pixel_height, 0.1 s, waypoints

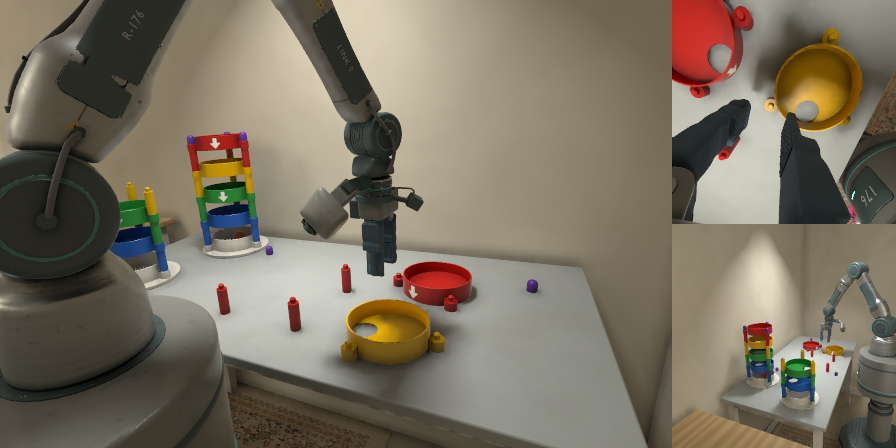R 60 284 657, 0 100 1, -52 1 -86, 42. Base. Camera 397, -2 28 96, 100 6 0

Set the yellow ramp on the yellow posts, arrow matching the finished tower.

R395280089499497499500 B500501500
